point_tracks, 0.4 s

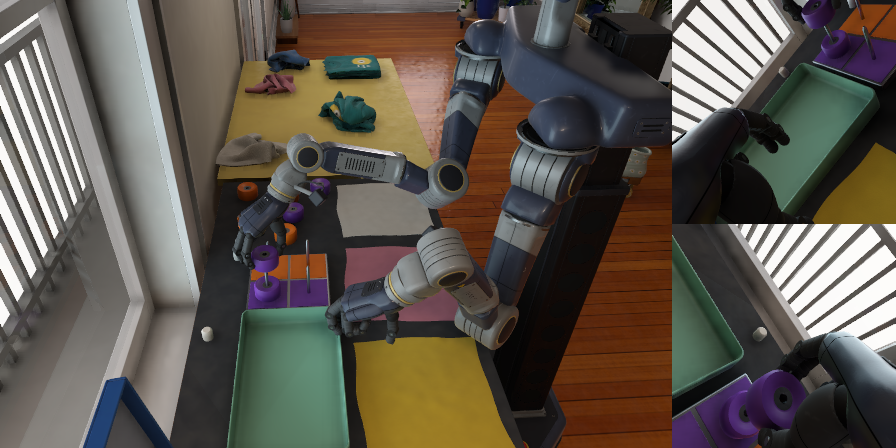R -151 68 1109, 0 80 60, -85 31 -42, 50, tips 15 14 124, 24 79 125, 6 78 125, -10 42 56, -22 42 51. L 50 185 915, 0 80 60, 96 18 -23, 75, tips 14 -2 124, 24 -91 126, 6 -92 125, -10 -40 66, -21 -39 60. Base. Camera 848, 0 -80 -60
0: (258.4, 208.7, 1.037)
1: (278.1, 249.8, 1.124)
2: (247.9, 261.0, 1.094)
3: (0.015, 0.014, 0.124)
4: (0.024, 0.079, 0.125)
5: (0.006, 0.078, 0.125)
6: (-0.010, 0.042, 0.056)
7: (-0.022, 0.042, 0.051)
10: (366.7, 278.9, 0.843)
11: (390.6, 336.2, 0.904)
12: (337.7, 323.8, 0.926)
13: (0.014, -0.002, 0.124)
14: (0.024, -0.091, 0.126)
15: (0.006, -0.092, 0.125)
16: (-0.010, -0.040, 0.066)
17: (-0.021, -0.039, 0.060)
base: (0.000, 0.000, 0.000)

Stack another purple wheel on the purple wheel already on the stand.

0: (258.6, 213.3, 1.045)
1: (275.1, 254.9, 1.128)
2: (251.4, 263.8, 1.105)
3: (0.016, 0.032, 0.121)
4: (0.023, 0.070, 0.124)
5: (0.006, 0.069, 0.123)
10: (366.6, 279.0, 0.843)
11: (390.4, 336.2, 0.904)
12: (337.8, 323.9, 0.926)
14: (0.024, -0.092, 0.125)
17: (-0.021, -0.039, 0.059)
